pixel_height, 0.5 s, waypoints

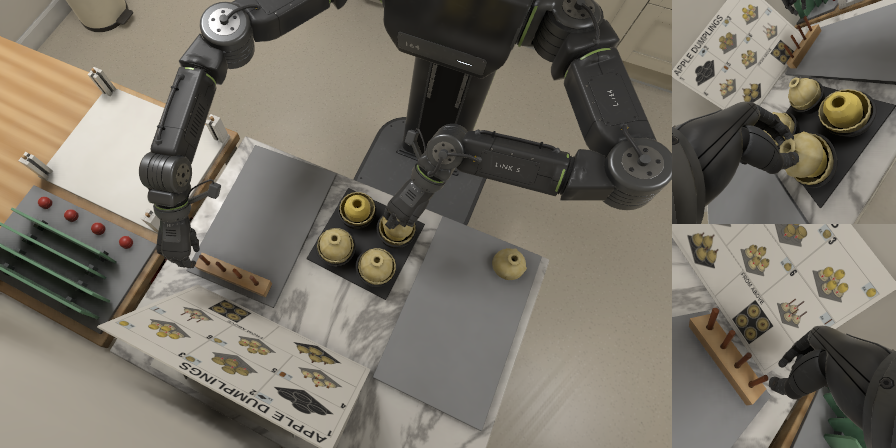R -336 906 300, 0 100 0, -10 0 -100, 9, tips 13 24 104, 13 55 106, 6 36 62, -9 34 55, -18 33 50. L 85 918 385, 0 100 1, 72 0 70, 15, tips 13 -25 104, 20 -52 105, 6 -53 105, -8 -36 48, -18 -34 44. Base. Camera 1017, -5 93 37, 100 5 0

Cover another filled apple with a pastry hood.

R193254111500500500501t500500500i500500500m500500500r500500499l500500500 L398217082500500500486t500493498i500503499m500503499r500500500l500500500 B500500500
